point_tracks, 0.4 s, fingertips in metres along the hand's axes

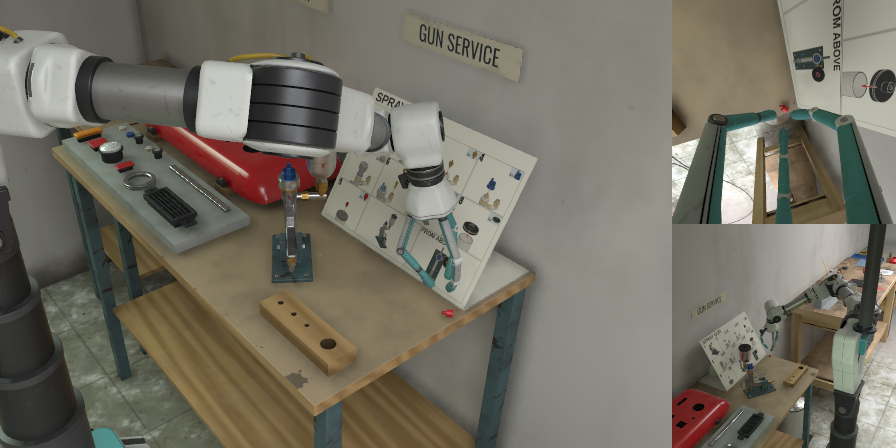R 187 99 1207, 20 85 49, 97 -13 -18, 27, tips 0 -20 199, 17 9 199, -17 10 199. Base. Camera 814, 0 -84 -54
0: (432.7, 221.4, 1.148)
1: (428.6, 280.9, 1.211)
2: (455.2, 277.9, 1.203)
3 thumb: (0.000, -0.020, 0.199)
4 index: (0.017, 0.009, 0.199)
5 middle: (-0.017, 0.010, 0.199)
base: (0.000, 0.000, 0.000)

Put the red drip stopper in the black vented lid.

0: (436.2, 241.4, 1.165)
1: (433.0, 298.3, 1.231)
2: (459.4, 296.4, 1.218)
3 thumb: (0.000, -0.019, 0.199)
4 index: (0.016, 0.010, 0.199)
